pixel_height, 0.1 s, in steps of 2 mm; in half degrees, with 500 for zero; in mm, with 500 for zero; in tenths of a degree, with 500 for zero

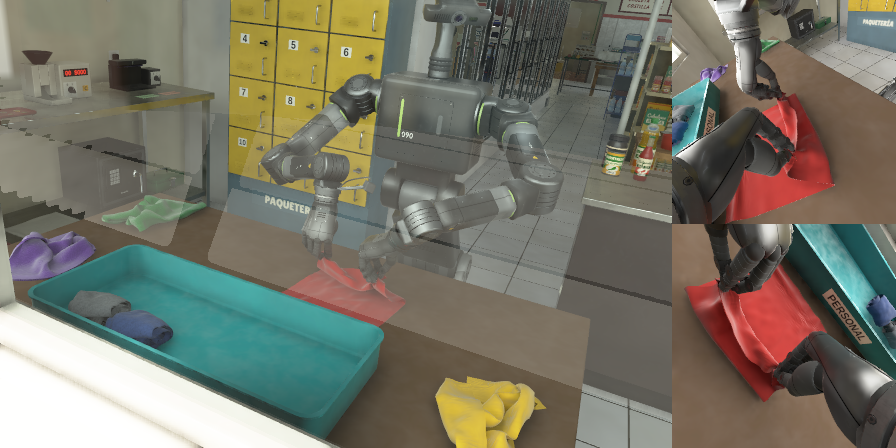R 30 589 1235, 10 93 35, -24 36 -90, 0, tips 13 44 123, 21 45 124, 1 50 126, -12 47 122, -28 49 109. L 153 578 1132, 11 97 23, 85 3 -53, 0, tips 13 -41 122, 22 -49 125, 6 -50 127, -12 -46 121, -27 -49 110. Base. Camera 1463, 3 38 92, 100 -9 0

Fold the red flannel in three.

R323258431504500499500t507532482i497483492m504488494l500500500 L374279435502501499500t507471484i497520490m499513493r500499500l500500500
